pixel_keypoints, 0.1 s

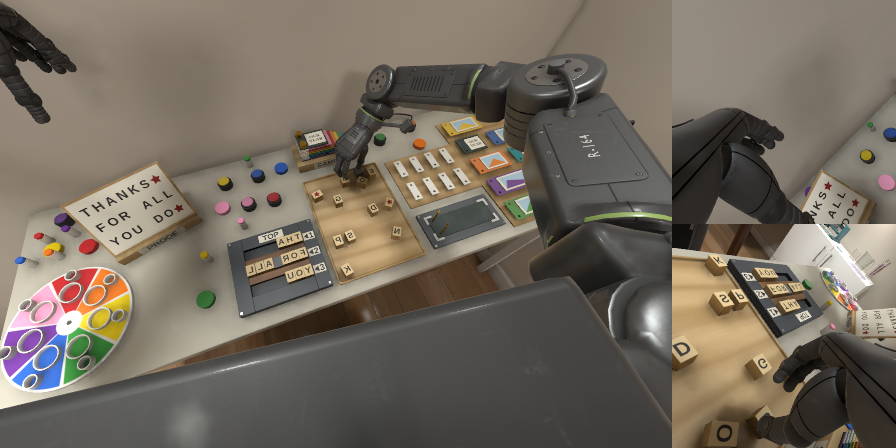R 40 -137 656, 0 49 87, -77 56 -31, 32, tips 13 17 104, 20 62 105, 5 62 105, -8 34 55, -18 33 50. L -346 -166 314, 0 48 88, 22 86 -47, 81, tips 13 10 103, 18 -89 104, 3 -90 105, -11 -90 102, -24 -88 86. Base. Head -13 61. Camera 590, 0 -48 -88

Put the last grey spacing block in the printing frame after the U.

R526355564529404549515413559t499501500i500500500m500499500r500500499l500500500 L108113501
